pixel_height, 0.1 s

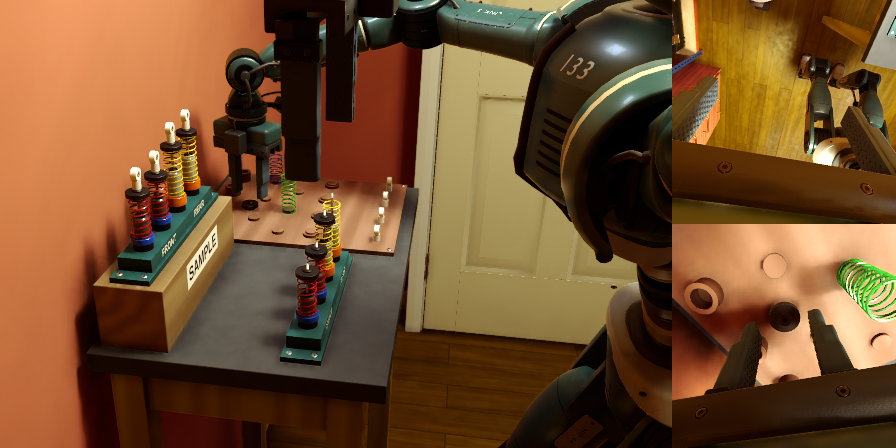R -144 508 1209, 0 100 0, 87 0 -49, 42. L -6 159 479, 0 100 0, 19 0 98, 110. Base. Camera 547, 1 43 90, 100 -1 0

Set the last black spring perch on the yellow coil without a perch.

R248196022500500500500 L322129388 B500500500
